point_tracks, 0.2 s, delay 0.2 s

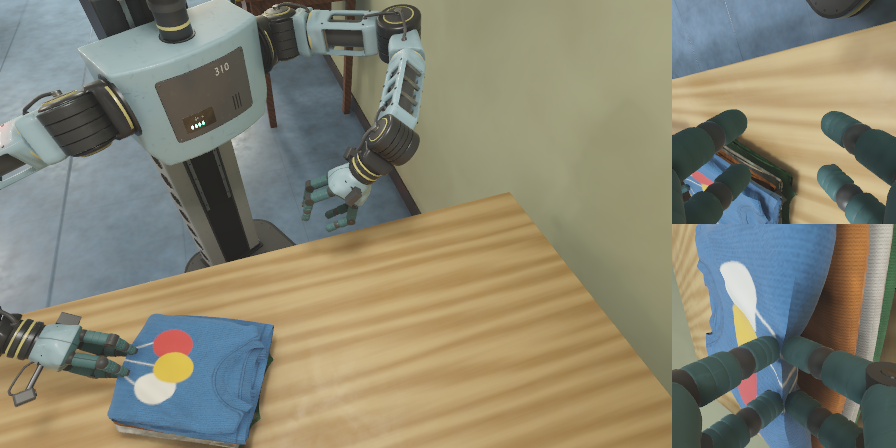R -368 241 652, 81 40 43, -58 45 68, 0, tips 19 -9 128, 19 7 127, -19 8 128, -19 -8 128. L -34 -20 761, -60 55 58, 80 37 47, 41, tips 18 29 131, 19 -29 131, -19 -28 131, -19 29 131. Base. Camera 1567, 1 -60 -80
0: (45.5, 343.0, 0.600)
1: (125.2, 359.6, 0.645)
2: (123.0, 361.9, 0.659)
3: (0.019, -0.009, 0.128)
4: (0.019, 0.007, 0.127)
5: (-0.019, 0.008, 0.128)
6: (-0.019, -0.008, 0.128)
10: (355.0, 176.5, 0.691)
11: (330.3, 218.9, 0.776)
12: (305.6, 207.5, 0.747)
13: (0.018, 0.029, 0.131)
14: (0.019, -0.029, 0.131)
15: (-0.019, -0.028, 0.131)
16: (-0.019, 0.029, 0.131)
base: (0.000, 0.000, 0.000)

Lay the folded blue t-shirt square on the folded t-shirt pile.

0: (49.6, 345.1, 0.610)
1: (127.9, 361.3, 0.655)
2: (125.5, 363.6, 0.669)
3: (0.019, 0.011, 0.117)
4: (0.019, -0.022, 0.108)
5: (-0.019, -0.022, 0.107)
6: (-0.019, 0.022, 0.107)
10: (355.1, 176.5, 0.691)
11: (330.3, 218.9, 0.776)
12: (305.7, 207.5, 0.747)
13: (0.018, 0.028, 0.131)
15: (-0.019, -0.029, 0.131)
